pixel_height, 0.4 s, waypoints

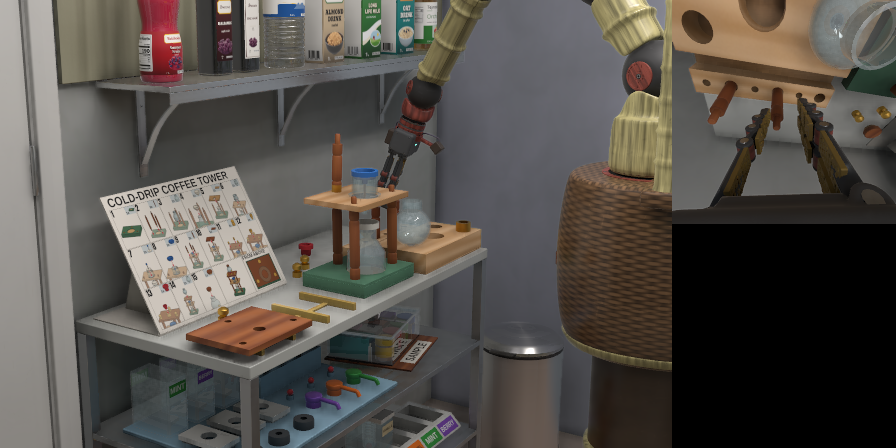R 121 516 2394, -32 94 11, -37 -1 -93, 39. Base. Camera 657, 0 24 97, 100 0 0

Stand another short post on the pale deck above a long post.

R381200126501505500500 B500500500
